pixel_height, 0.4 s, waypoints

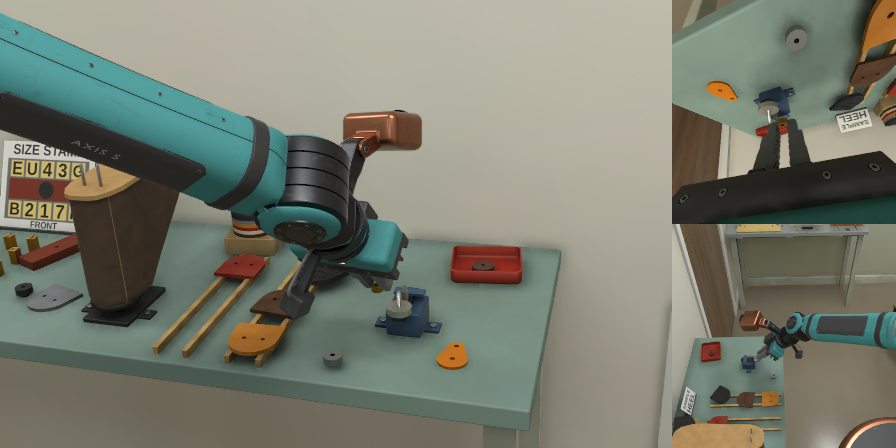R 17 443 857, 30 74 60, -90 0 44, 12. Camera 534, -3 40 92, 100 7 0

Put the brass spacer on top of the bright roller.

R396268097501496499488
